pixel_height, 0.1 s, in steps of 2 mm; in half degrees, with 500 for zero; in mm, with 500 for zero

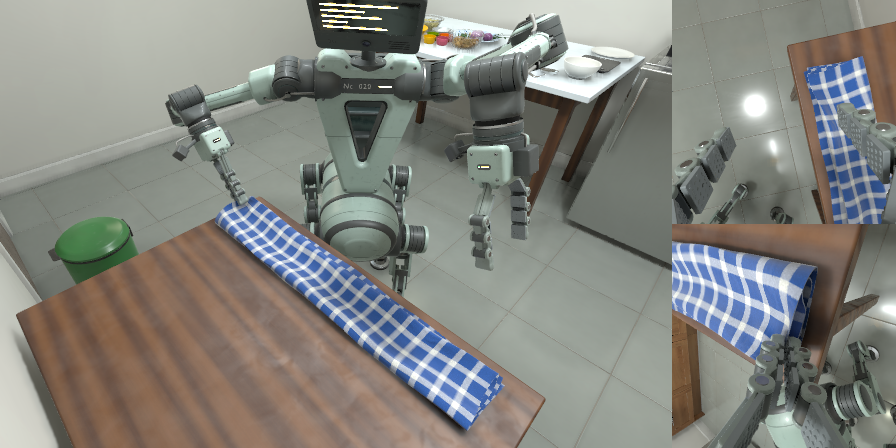R -219 540 753, 44 82 -38, -54 57 62, 2. L 257 392 427, 20 92 -33, -72 -8 -69, 100. Camera 1339, 1 63 77, 100 -2 0

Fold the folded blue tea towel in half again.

R233191409500500500498
